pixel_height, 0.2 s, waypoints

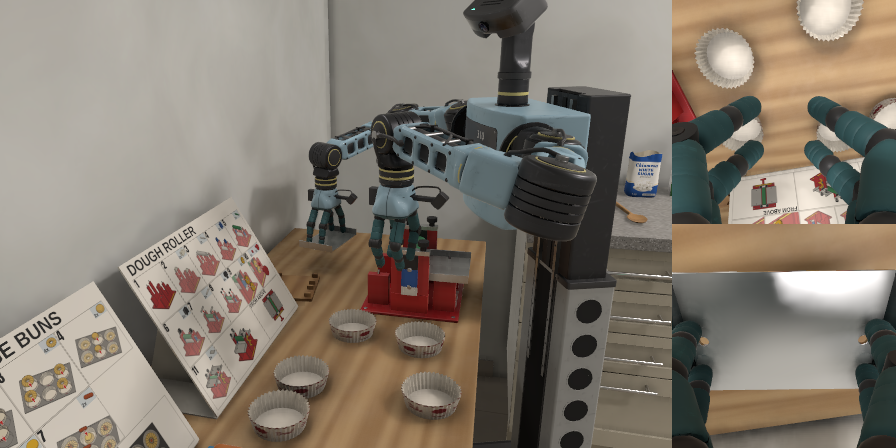R -37 523 1476, -1 100 1, -46 0 -89, 112, tips 18 -65 132, 19 64 132, -19 64 132, -19 -65 132. L 99 377 940, 0 100 0, -47 0 -88, 31, tips 19 24 131, 19 -23 131, -19 -23 131, -19 24 131. Base. Camera 612, -1 32 95, 100 2 0

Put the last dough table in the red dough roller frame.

R339237106499490499500t500494498i500509496m500509496r500493497 L395255235500500500501i500499500m500500500r500500500 B500500500
